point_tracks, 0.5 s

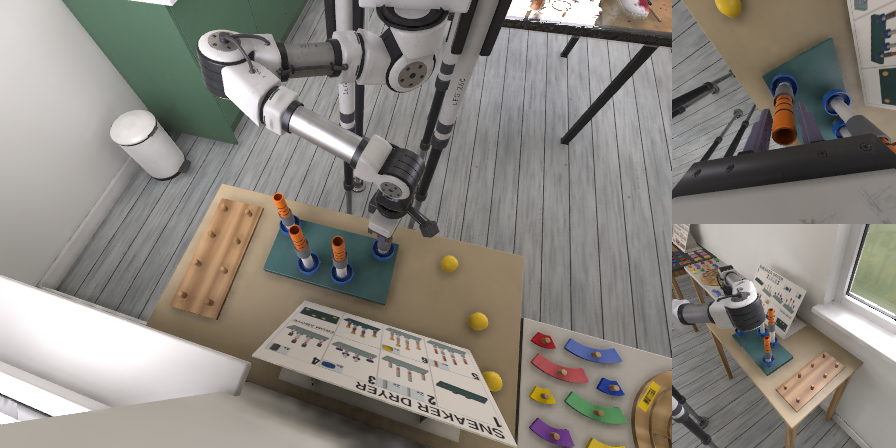R 116 15 701, 5 43 90, -51 78 -35, 35. Base. Camera 815, -6 -43 -90
0: (391.8, 204.1, 0.593)
1: (391.3, 220.4, 0.710)
2: (380.4, 239.4, 0.691)
base: (0.000, 0.000, 0.000)

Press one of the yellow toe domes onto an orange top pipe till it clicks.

0: (392.6, 200.9, 0.581)
1: (393.1, 216.0, 0.701)
2: (379.6, 239.4, 0.678)
